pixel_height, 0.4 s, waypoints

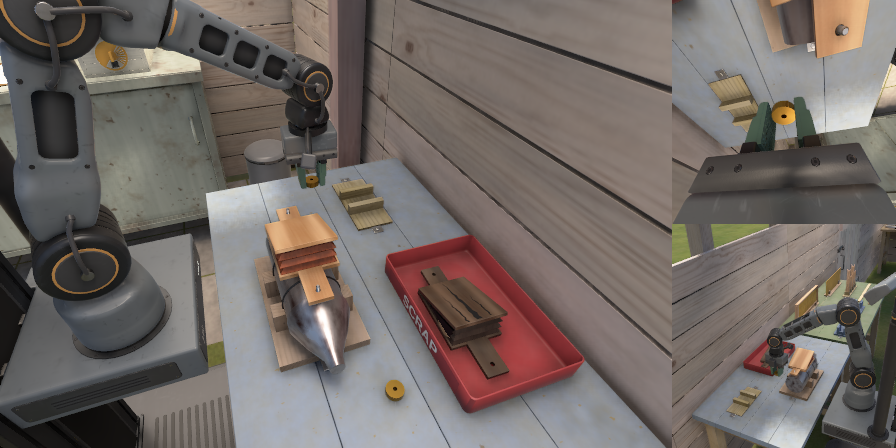R -52 397 616, 0 100 1, -97 0 -25, 26. Camera 564, -1 64 77, 100 1 0

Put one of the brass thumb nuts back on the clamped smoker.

R299178185499406500474
